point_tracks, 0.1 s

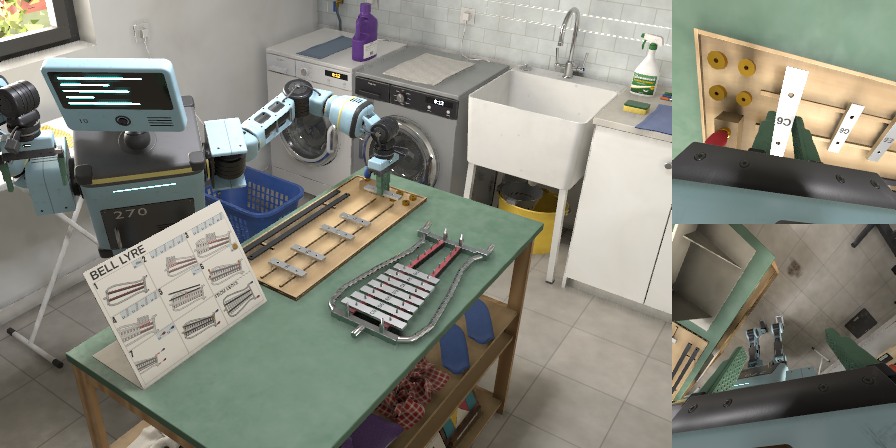R -705 -98 1638, 0 86 51, -96 14 -25, 110. L 153 -113 2252, 1 86 51, -59 42 -69, 24. Base. Camera 1145, 0 -86 -51
0: (25.3, 134.9, 1.576)
1: (65.8, 178.1, 1.654)
2: (7.3, 185.3, 1.622)
10: (383.0, 154.8, 2.191)
11: (378.2, 190.9, 2.237)
12: (385.6, 185.7, 2.268)
base: (0.000, 0.000, 0.000)

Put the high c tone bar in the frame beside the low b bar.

0: (25.6, 134.9, 1.576)
1: (66.1, 178.2, 1.653)
2: (7.6, 185.4, 1.621)
10: (388.1, 160.6, 2.146)
11: (385.2, 195.8, 2.201)
12: (388.6, 193.3, 2.215)
